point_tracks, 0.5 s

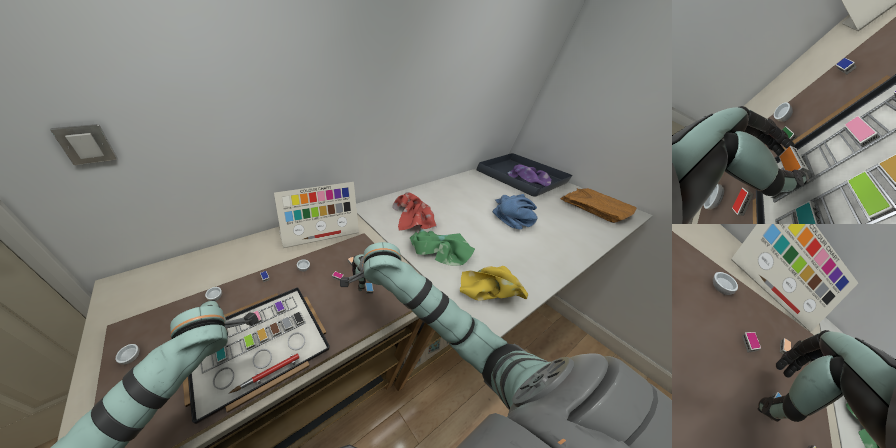R 63 157 684, -4 77 63, -12 -63 76, 37, tips 13 15 104, 18 64 106, 4 65 105. L -272 241 579, -1 71 71, 61 57 -56, 27, tips 12 -19 104, 18 -58 105, 4 -58 105. Base. Camera 627, 4 -78 -62
0: (362.5, 248.9, 0.608)
1: (359.6, 287.5, 0.662)
2: (355.6, 271.1, 0.706)
3: (0.013, 0.015, 0.104)
4: (0.018, 0.064, 0.106)
5: (0.004, 0.065, 0.105)
10: (201.6, 300.2, 0.494)
11: (224.3, 332.5, 0.566)
12: (217.4, 316.8, 0.592)
13: (0.012, -0.019, 0.104)
14: (0.018, -0.058, 0.105)
15: (0.004, -0.058, 0.105)
base: (0.000, 0.000, 0.000)

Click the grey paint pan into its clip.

0: (377.3, 245.3, 0.628)
1: (372.7, 283.8, 0.680)
2: (369.7, 268.2, 0.724)
3: (0.013, 0.014, 0.105)
4: (0.018, 0.064, 0.105)
10: (209.8, 299.2, 0.516)
11: (230.8, 327.3, 0.593)
12: (227.8, 316.2, 0.613)
13: (0.013, -0.024, 0.104)
14: (0.017, -0.054, 0.105)
15: (0.004, -0.056, 0.105)
